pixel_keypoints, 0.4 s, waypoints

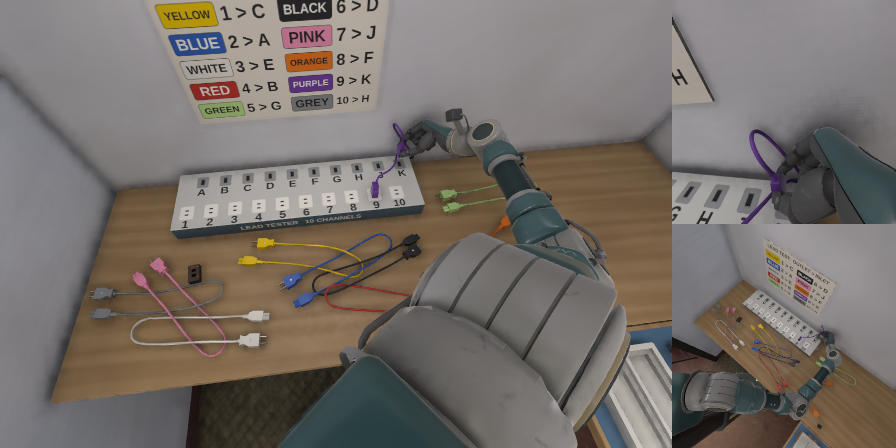R 179 -201 830, -72 36 59, 0 -85 52, 6, tips 12 32 123, 18 61 125, 7 45 63, -10 43 56, -22 42 51. Base. Head -45 57. Camera 693, 0 -54 -84

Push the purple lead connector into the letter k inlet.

R606351507565392510565384505t505514496i501486496m500500499r500500500l500500499 B500500500
